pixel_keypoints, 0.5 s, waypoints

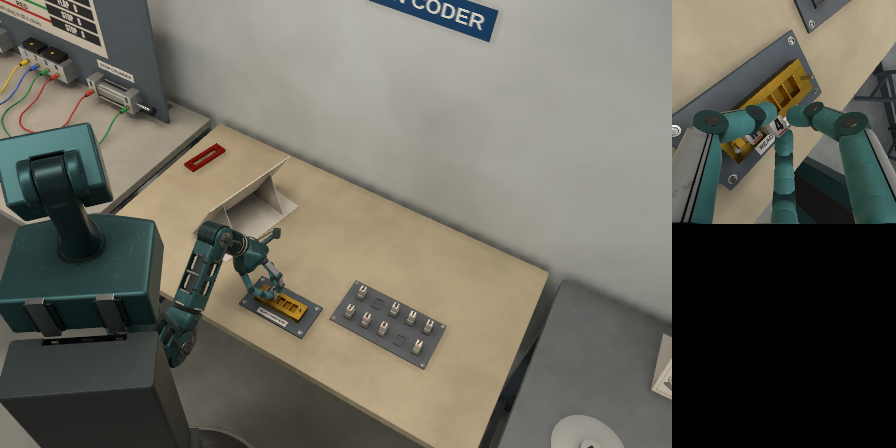R -159 169 1515, 52 76 39, -8 50 -86, 15, tips 0 -17 152, 10 6 150, -16 9 152. Base. Camera 1343, 7 -65 -76

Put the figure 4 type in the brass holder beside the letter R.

R412547505440594502439601510t500504498i500499500m506497498 B500500500
